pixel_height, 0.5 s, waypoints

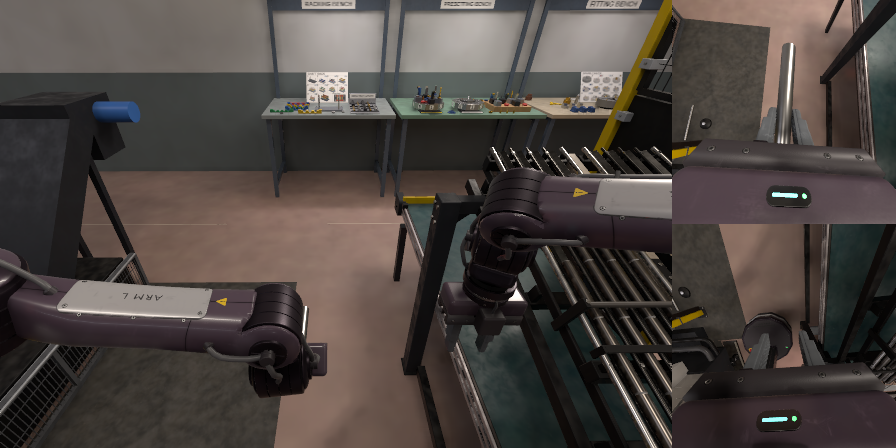R 220 459 331, -1 100 0, 100 1 -1, 42. L -71 536 362, 0 79 62, 100 0 0, 21. Base. Head 0 33. Camera 709, 0 55 84, 100 0 0

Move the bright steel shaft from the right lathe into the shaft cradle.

R465342251500500500500 L298353175501500500479 B591501500 E505501
